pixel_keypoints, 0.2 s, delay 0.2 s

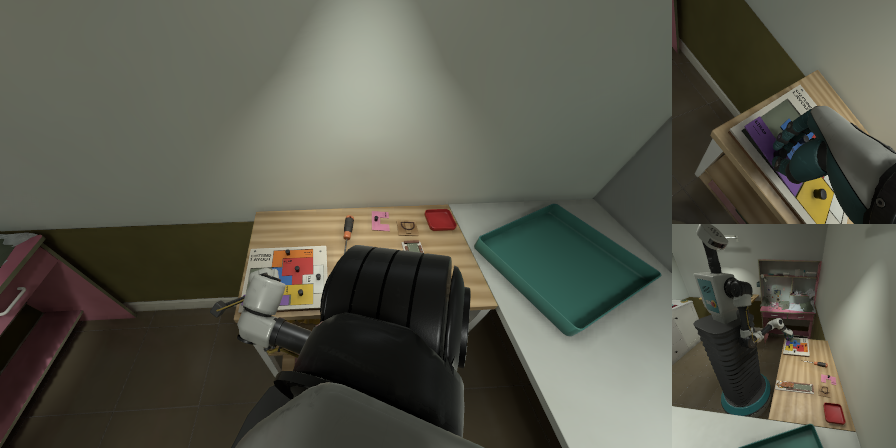R -206 211 764, -1 67 74, -40 -68 62, 8, tips 15 34 124, 23 55 126, 6 59 125, -10 42 60, -22 40 54. Base. Head -68 47. Camera 749, 0 -68 -74

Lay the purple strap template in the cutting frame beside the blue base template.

R418576505429612507428604501t500504499i500499500m500497499r500500500l501499500 B500500500
